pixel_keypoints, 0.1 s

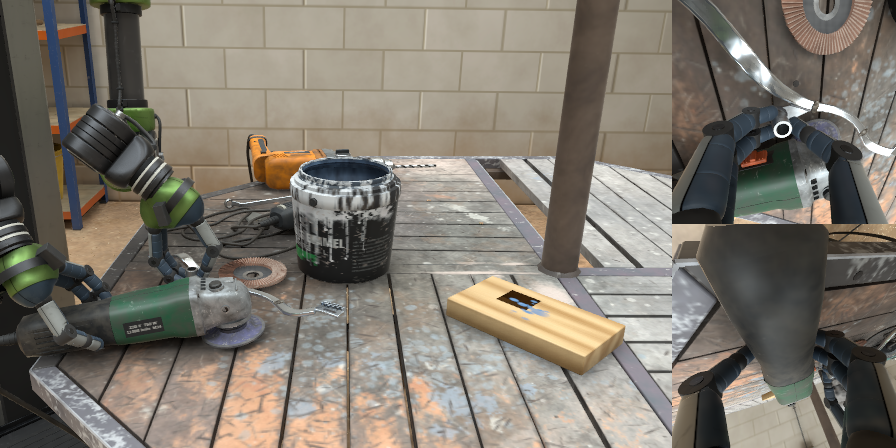R -323 133 882, 52 63 58, -18 -58 80, 55, tips 0 -37 145, 12 33 147, -12 37 146. L -211 76 969, 19 90 40, 98 -12 -18, 9, tips 0 11 144, 12 -15 146, -12 -14 146. Camera 476, 1 -94 -35

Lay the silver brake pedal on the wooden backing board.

R192567500259668507265623494t500533490i500475493m500474494 L332419490363529491350533490t500475486i500522490m500520491
